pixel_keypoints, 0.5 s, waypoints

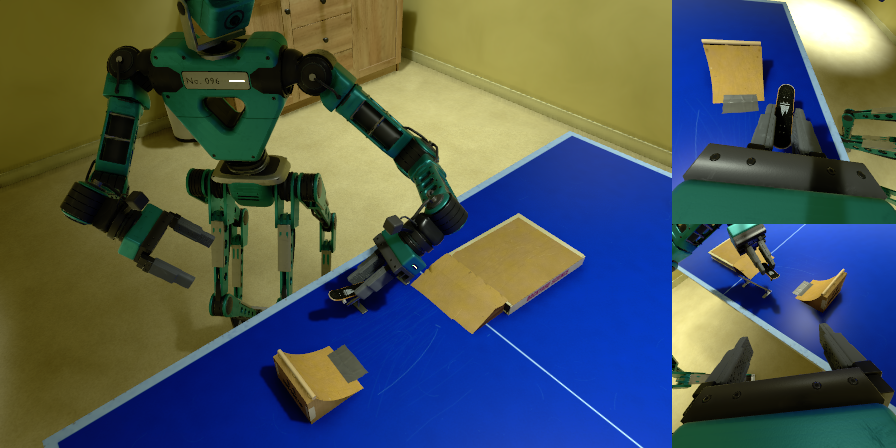R -254 64 865, 84 48 26, -14 65 -74, 94. L 45 116 898, -74 64 20, -33 -61 72, 25. Camera 1540, -5 -75 -66

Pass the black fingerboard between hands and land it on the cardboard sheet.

R295500500369515500346581500 L606494559562559526578575537
